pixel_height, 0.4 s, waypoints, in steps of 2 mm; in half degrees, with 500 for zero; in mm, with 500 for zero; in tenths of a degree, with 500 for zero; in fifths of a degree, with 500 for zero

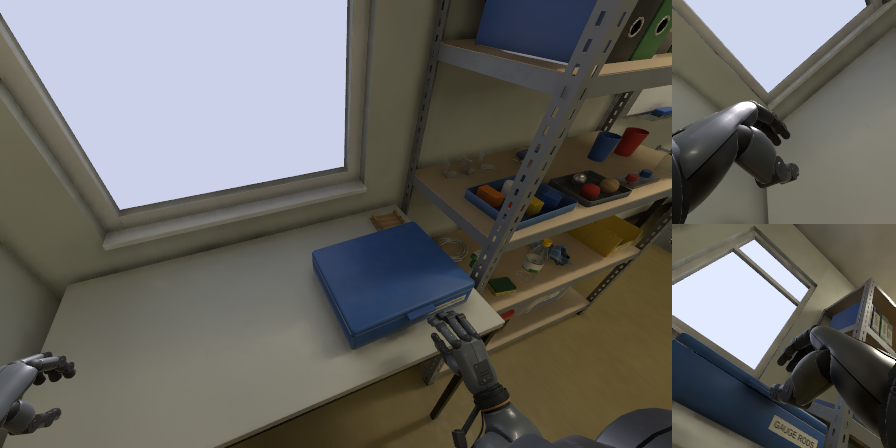R 224 593 338, -35 34 87, -13 -94 32, 30, tips 17 24 123, 26 70 125, 6 70 125, -15 70 121. L -450 505 178, -8 95 29, 26 30 -92, 40, tips 16 -19 123, 26 -75 125, 6 -75 125, -15 -75 121. Base. Head -22 40. Camera 1500, 0 64 77, 100 0 0

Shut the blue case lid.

R437327466491499497535t500480500i502520500m500520500r499518500 L054393498500500500501t500500500i500500500m500500500r500500500 B500500500
